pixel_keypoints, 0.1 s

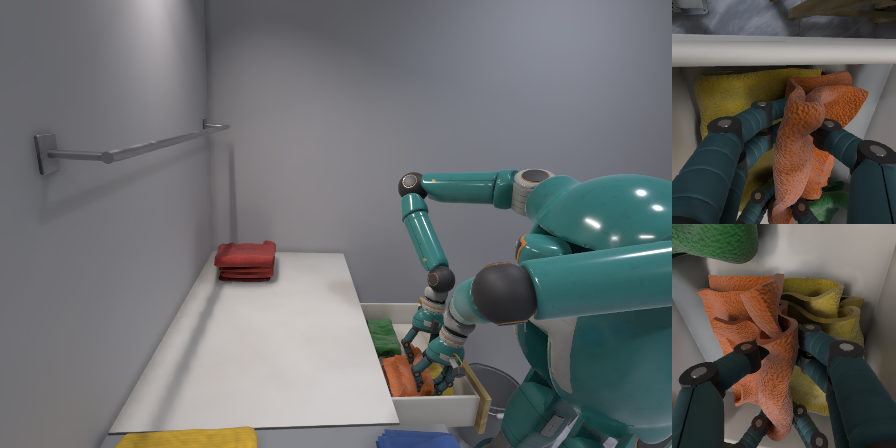R 225 374 1019, -24 96 13, 96 22 15, 5, tips 0 -18 145, 12 4 147, -12 5 147. L 231 406 915, -26 91 32, -96 -23 -15, 6, tips 0 23 144, 12 0 146, -12 0 147. Base. Camera 1356, 6 -96 -29

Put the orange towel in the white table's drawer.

R591641500577700501582702500t500517492i500485492m500485492 L608686499588743501595745500t500485495i500511494m500513493 B500500500
